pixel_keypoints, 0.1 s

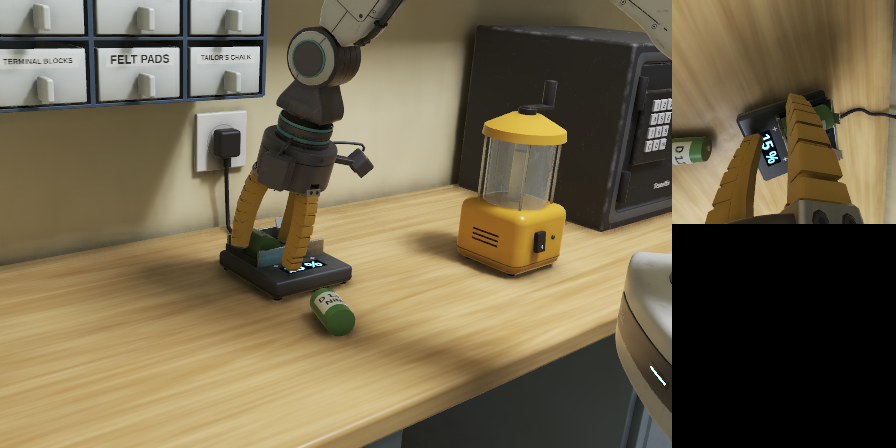R -79 29 940, -27 87 41, -60 -48 64, 57. Camera 371, 6 -95 -31

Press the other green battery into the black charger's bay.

R469369474466537468420474483
